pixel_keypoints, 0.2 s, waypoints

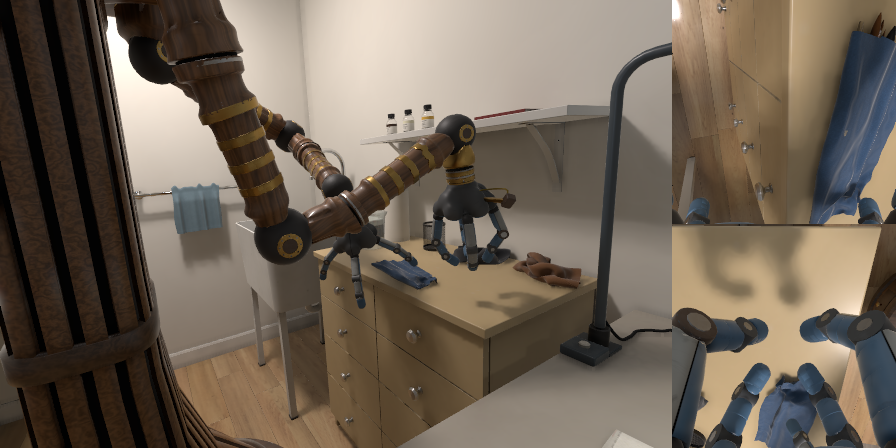R 312 77 785, 22 94 26, -94 14 30, 48, tips 0 -34 178, 34 0 179, 0 34 178, -34 0 179. L 94 145 999, 32 83 46, 17 -53 83, 195, tips 0 137 159, 138 0 162, 0 -138 162, -138 0 162. Base. Camera 494, -7 -98 -18

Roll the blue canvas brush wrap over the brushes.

R626474500650545499615550501t500500500i500500500m500501501r500500500 L523518484535542484526607473i500500499m500499500r500499500 B500500500
